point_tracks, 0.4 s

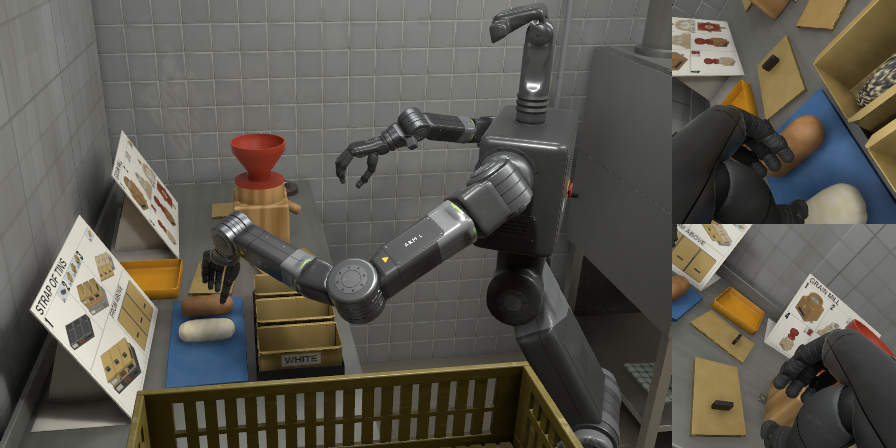R 41 -115 1885, -36 87 34, -92 -28 -26, 30, tips 15 25 124, 21 70 125, 4 69 125, -12 70 121, -27 72 109. L -254 154 1591, -22 91 36, 18 40 -90, 35, tips 14 -22 125, 21 -72 126, 4 -72 125, -12 -73 122, -27 -75 109. Base. Camera 900, 1 -91 -41
0: (367.3, 139.0, 1.844)
1: (358.9, 182.6, 1.891)
2: (341.8, 177.0, 1.878)
3: (0.015, 0.025, 0.124)
4: (0.021, 0.070, 0.125)
5: (0.004, 0.069, 0.125)
6: (-0.012, 0.070, 0.121)
7: (-0.027, 0.072, 0.109)
10: (231.0, 243.8, 1.548)
11: (222.7, 297.5, 1.566)
12: (221.8, 285.5, 1.616)
13: (0.014, -0.022, 0.125)
14: (0.021, -0.072, 0.126)
15: (0.004, -0.072, 0.125)
16: (-0.012, -0.073, 0.122)
17: (-0.027, -0.075, 0.109)
base: (0.000, 0.000, 0.000)

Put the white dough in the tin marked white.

6: (-0.012, 0.069, 0.121)
7: (-0.028, 0.071, 0.109)
10: (210.2, 258.4, 1.534)
11: (203.0, 312.5, 1.553)
12: (203.3, 299.9, 1.603)
13: (0.015, -0.022, 0.125)
14: (0.021, -0.073, 0.126)
